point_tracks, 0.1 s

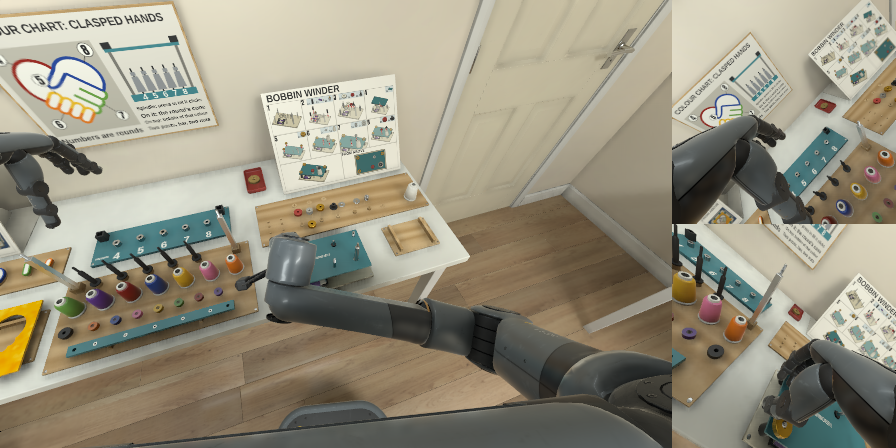R -119 103 652, 0 62 78, -31 -74 59, 30, tips 28 25 123, 26 72 124, 6 72 124, -13 40 67. L -435 -53 449, -1 62 79, 9 78 -61, 96, tips 17 13 122, 29 -106 123, 6 -107 125, -18 -107 121. Base. Head -5 52. Camera 645, 0 -62 -79
0: (276.6, 236.8, 0.558)
1: (287.4, 275.1, 0.638)
2: (283.1, 257.6, 0.667)
3: (0.028, 0.025, 0.123)
4: (0.026, 0.072, 0.124)
5: (0.006, 0.072, 0.124)
6: (-0.013, 0.040, 0.067)
10: (-0.3, 124.9, 0.354)
11: (50.3, 218.0, 0.413)
12: (86.1, 167.4, 0.484)
13: (0.017, 0.013, 0.122)
14: (0.029, -0.106, 0.123)
15: (0.006, -0.107, 0.125)
16: (-0.018, -0.107, 0.121)
base: (0.000, 0.000, 0.000)
head: (-0.086, 0.906)

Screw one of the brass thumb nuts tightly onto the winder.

0: (284.0, 231.3, 0.566)
1: (293.5, 270.2, 0.645)
2: (288.8, 251.8, 0.676)
3: (0.018, 0.021, 0.123)
6: (-0.013, 0.041, 0.067)
10: (1.1, 123.9, 0.353)
11: (51.4, 217.4, 0.412)
12: (87.2, 166.8, 0.483)
head: (-0.088, 0.905)
